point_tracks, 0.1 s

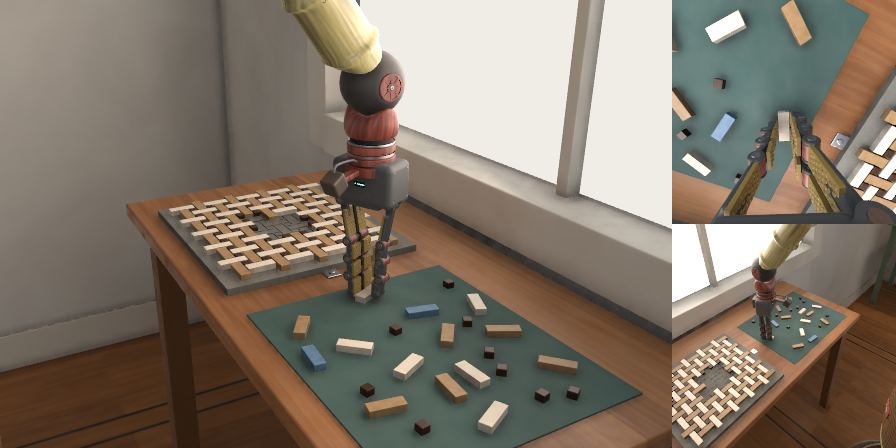R 46 80 986, 0 93 37, -82 -21 54, 15. Camera 469, 0 -93 -38
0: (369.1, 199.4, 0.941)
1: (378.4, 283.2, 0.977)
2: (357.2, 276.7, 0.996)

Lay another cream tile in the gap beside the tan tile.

0: (368.9, 196.5, 0.940)
1: (377.3, 280.3, 0.976)
2: (357.8, 274.3, 0.994)
